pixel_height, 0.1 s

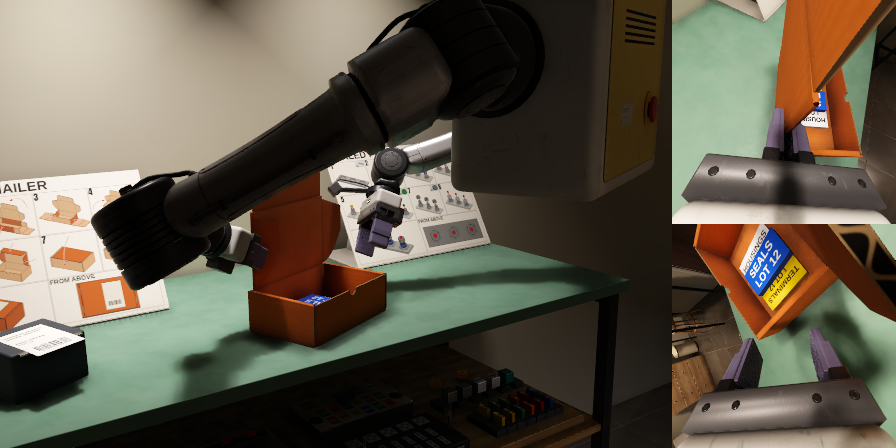R 63 328 1329, -25 81 -54, -36 44 83, 60. L -148 307 1171, 54 50 67, 78 0 -63, 5. Base. Camera 442, 0 21 98, 100 2 0

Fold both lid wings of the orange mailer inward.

R371242115499484530500 L255256136500500500495
